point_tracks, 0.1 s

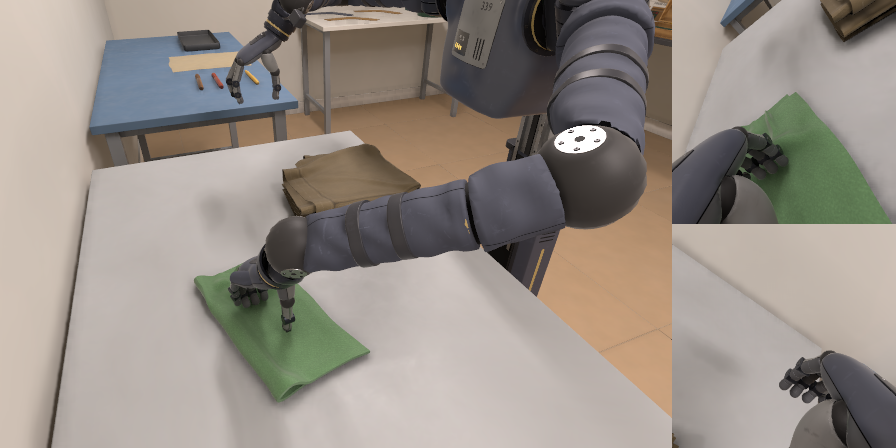R -179 -293 992, 1 83 56, -96 16 -22, 65, tips 15 7 124, 21 87 125, 4 87 125, -13 87 121, -28 90 109. L -102 138 705, 0 83 56, 62 44 -65, 65, tips 15 -7 124, 21 -86 125, 4 -87 125, -13 -87 122, -27 -86 109. Base. Camera 534, 0 -83 -56
0: (250.5, 38.4, 0.925)
1: (275.1, 92.8, 1.001)
2: (237.7, 96.2, 0.983)
3: (0.015, 0.007, 0.124)
4: (0.021, 0.087, 0.125)
5: (0.004, 0.087, 0.125)
6: (-0.013, 0.087, 0.121)
7: (-0.028, 0.090, 0.109)
10: (266.0, 249.1, 0.638)
11: (286.5, 323.4, 0.678)
12: (259.1, 293.7, 0.733)
13: (0.015, -0.007, 0.124)
14: (0.021, -0.086, 0.125)
15: (0.004, -0.087, 0.125)
16: (-0.013, -0.087, 0.122)
17: (-0.027, -0.086, 0.109)
base: (0.000, 0.000, 0.000)

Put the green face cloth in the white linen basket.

0: (250.6, 38.6, 0.925)
1: (275.1, 92.9, 1.001)
2: (237.8, 96.3, 0.983)
6: (-0.013, 0.088, 0.121)
10: (266.4, 251.9, 0.641)
11: (286.6, 325.7, 0.681)
12: (259.3, 296.0, 0.736)
14: (0.021, -0.087, 0.125)
